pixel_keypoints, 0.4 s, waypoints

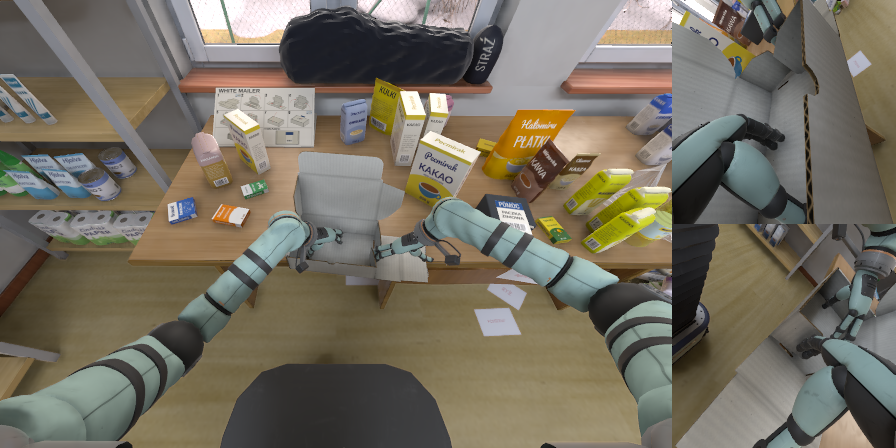R 180 102 676, 17 61 78, -98 0 22, 81, tips 12 -31 89, 18 110 89, 4 110 91. L -32 68 729, -7 46 89, -88 40 -27, 81, tips 12 10 103, 18 -88 105, 3 -88 105. Base. Head 0 48. Camera 1397, 0 -60 -80

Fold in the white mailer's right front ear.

R547526498566563498529560499i500500500m499500499 L491508516473546510503526513t502496500i501498499m501500502 B500500500
